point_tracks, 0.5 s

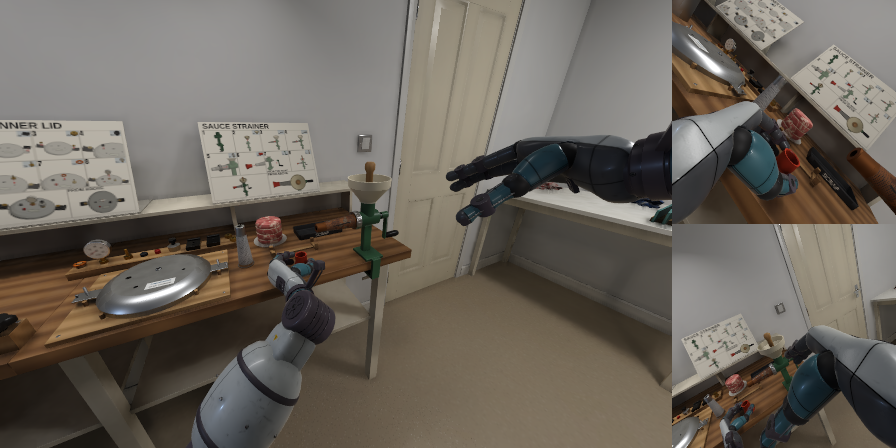R 204 -49 360, -75 37 54, 32 -51 80, 119, tips 21 -13 152, 30 130 154, 6 130 155. L -112 110 684, 23 -17 96, 96 16 -21, 43, tips 22 -25 154, 30 -87 155, 6 -89 155. Base. Head -4 23. Camera 1266, 0 -92 -39
0: (558.4, 152.0, 0.295)
1: (468.3, 213.0, 0.305)
2: (456.9, 177.3, 0.415)
3: (0.021, -0.013, 0.152)
4: (0.030, 0.130, 0.154)
5: (0.006, 0.130, 0.155)
10: (279.9, 274.4, 0.569)
11: (308.0, 261.2, 0.678)
12: (288.8, 257.1, 0.691)
13: (0.022, -0.025, 0.154)
14: (0.030, -0.087, 0.155)
15: (0.006, -0.089, 0.155)
base: (0.000, 0.000, 0.000)
head: (-0.066, 0.403)

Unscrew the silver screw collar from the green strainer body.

0: (558.5, 152.0, 0.295)
1: (468.3, 213.1, 0.305)
2: (456.9, 177.2, 0.415)
10: (280.0, 274.2, 0.569)
11: (313.3, 262.1, 0.674)
12: (283.9, 255.9, 0.694)
13: (0.022, -0.010, 0.154)
14: (0.030, -0.106, 0.155)
15: (0.006, -0.106, 0.155)
